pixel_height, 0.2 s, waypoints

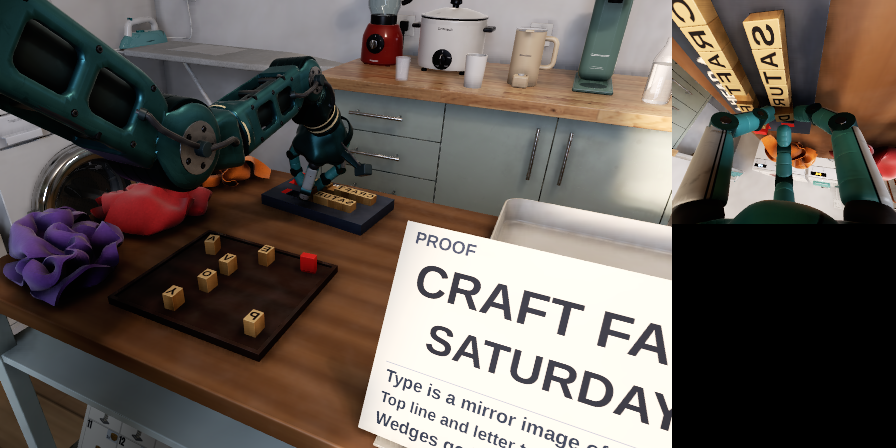R -45 357 819, -24 89 38, -92 -7 -39, 19, tips 0 -19 152, 18 10 152, -12 7 150. Base. Camera 406, 1 47 88, 100 -2 0

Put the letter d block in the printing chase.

R309186044490500506485t500505498i495497498m500500501 B500500500
